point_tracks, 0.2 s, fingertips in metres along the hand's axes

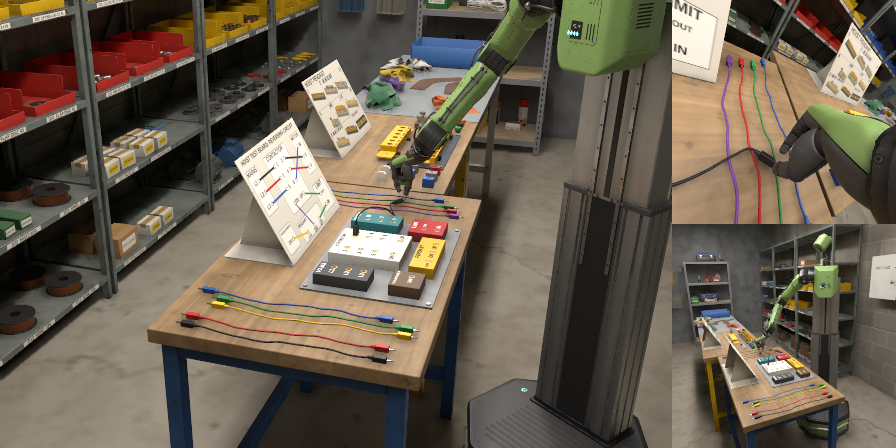R 201 -104 2344, 1 91 42, -60 -33 73, 7, tips 15 31 125, 15 62 126, 6 44 74, -10 41 66. Base. Camera 1676, 1 -92 -40
0: (402.3, 151.1, 2.294)
1: (404.3, 189.9, 2.334)
2: (398.4, 187.3, 2.354)
3 thumb: (0.015, 0.031, 0.125)
4 index: (0.015, 0.062, 0.126)
5 middle: (0.006, 0.044, 0.074)
6 ring: (-0.010, 0.041, 0.066)
base: (0.000, 0.000, 0.000)

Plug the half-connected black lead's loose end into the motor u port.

0: (400.7, 152.6, 2.293)
1: (402.4, 191.8, 2.331)
2: (396.5, 189.2, 2.351)
6 ring: (-0.010, 0.041, 0.065)
